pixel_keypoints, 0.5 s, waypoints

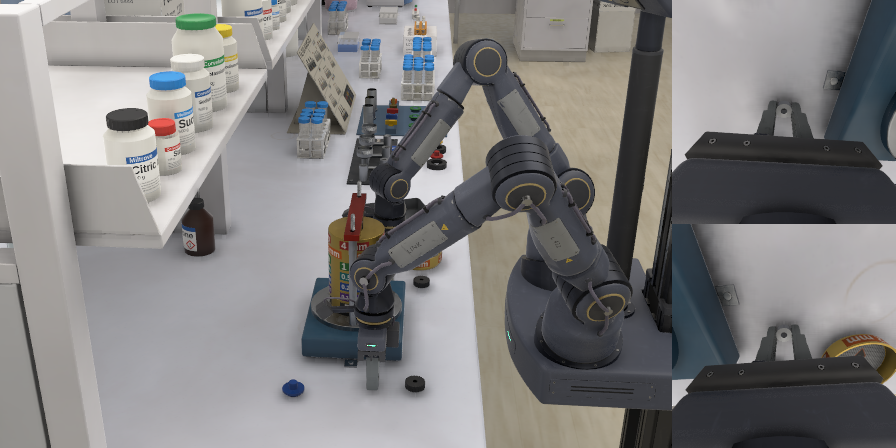R 115 116 1918, 1 90 43, 10 -43 90, 21. L 66 278 1575, 1 90 43, 10 -43 90, 21. Base. Camera 937, -1 -90 -43

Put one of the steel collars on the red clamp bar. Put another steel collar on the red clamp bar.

R553382457552466460553457456 L537502448537589448536603452 B500500500
